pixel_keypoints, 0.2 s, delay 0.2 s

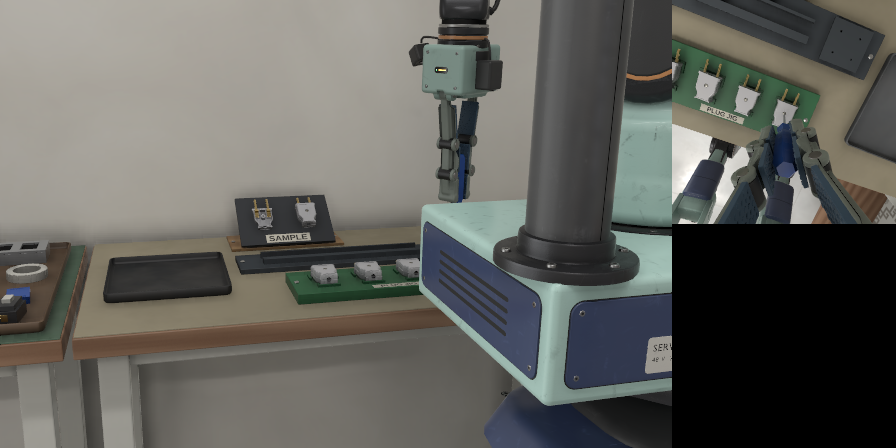R 159 -53 996, -1 96 27, 65 -20 74, 16. Base. Camera 1179, 1 -97 -25

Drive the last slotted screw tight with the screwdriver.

R621305502611441514626440488
